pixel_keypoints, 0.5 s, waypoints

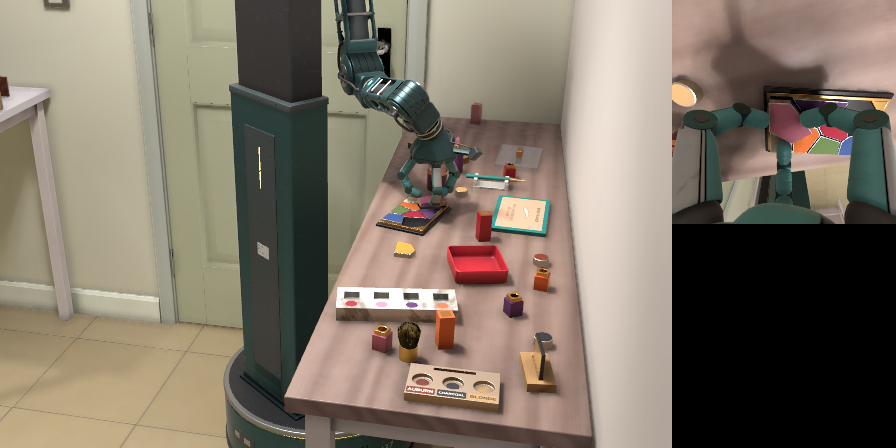R 202 -50 1787, 0 91 41, -83 23 -52, 38, tips 0 -27 137, 25 14 137, -23 13 137. Base. Camera 710, 0 -91 -41

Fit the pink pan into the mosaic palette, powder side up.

R595388501600464499585471504t500504498i494497497m504500498 B500500500
